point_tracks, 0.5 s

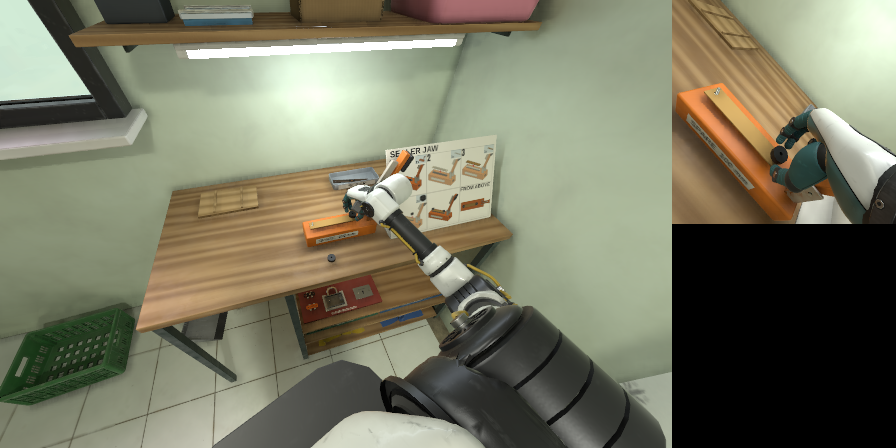R 58 -37 808, -10 59 80, -56 -70 44, 31, tips 15 23 124, 24 70 126, 6 70 125, -9 40 66, -21 39 59. Base. Head -34 45. Camera 1449, 2 -68 -73
0: (358.6, 186.9, 0.712)
1: (356.7, 217.2, 0.797)
2: (347.7, 206.9, 0.819)
3: (0.015, 0.023, 0.124)
4: (0.024, 0.070, 0.126)
5: (0.006, 0.070, 0.125)
6: (-0.009, 0.040, 0.066)
7: (-0.021, 0.039, 0.059)
base: (0.000, 0.000, 0.000)
head: (-0.595, 0.787)

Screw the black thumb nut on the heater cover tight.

0: (358.4, 186.8, 0.712)
1: (355.4, 215.9, 0.799)
2: (348.7, 208.0, 0.817)
3: (0.015, 0.029, 0.124)
4: (0.024, 0.064, 0.126)
5: (0.007, 0.063, 0.125)
6: (-0.010, 0.040, 0.066)
head: (-0.592, 0.788)
